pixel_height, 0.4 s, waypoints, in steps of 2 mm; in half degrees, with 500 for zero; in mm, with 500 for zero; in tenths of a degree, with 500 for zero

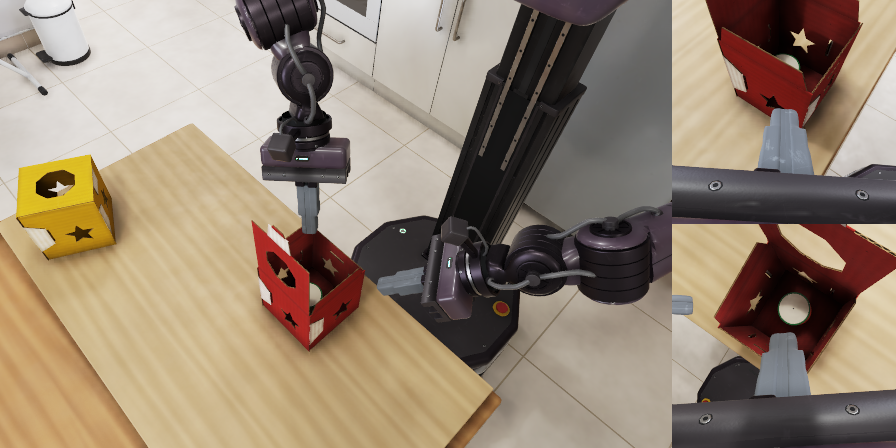R -11 549 421, 7 91 -40, -98 13 13, 0. L 102 601 354, -76 63 18, 25 3 97, 0. Base. Camera 1495, 4 79 61, 100 -5 0

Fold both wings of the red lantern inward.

R291211472482473502500 L373288450499513495500 B500500500
